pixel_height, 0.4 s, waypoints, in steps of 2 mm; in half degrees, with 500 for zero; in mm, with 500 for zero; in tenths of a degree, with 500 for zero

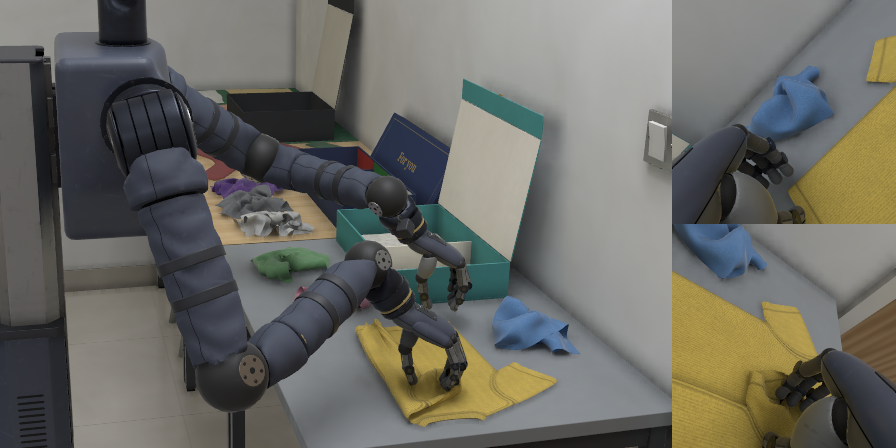R 164 731 1481, 0 100 0, 100 0 5, 34, tips 15 22 124, 21 72 126, 4 71 125, -13 72 121, -28 74 109. L 206 703 1727, 0 100 0, -100 0 -9, 30, tips 15 -24 124, 21 -69 125, 4 -69 125, -13 -70 121, -28 -72 110. Base. Camera 1556, 1 31 95, 100 -2 0

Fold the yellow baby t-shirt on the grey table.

R431378411500500500513t500492500i500507500m500508500r500508500l500508500 L440302426500500500501t500500500i500500500l500501500 B500500500
